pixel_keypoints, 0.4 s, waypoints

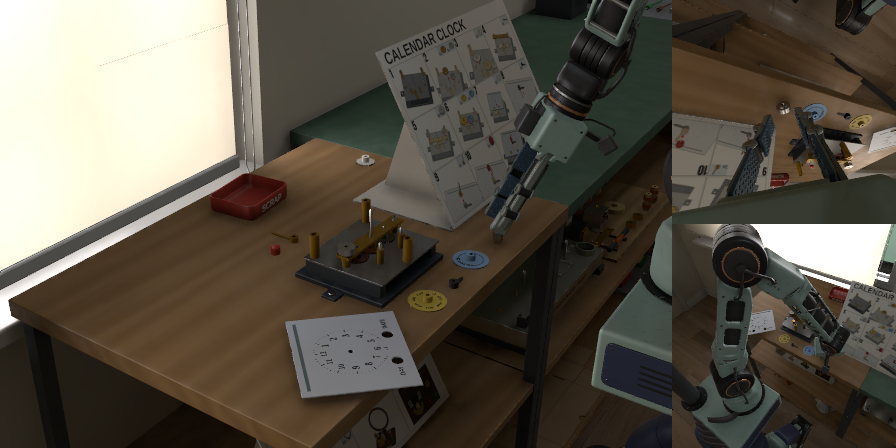R 251 -18 1371, -42 81 41, 1 46 -89, 39. Base. Camera 671, 0 -89 -46

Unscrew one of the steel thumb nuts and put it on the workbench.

R655373498652469502657494502
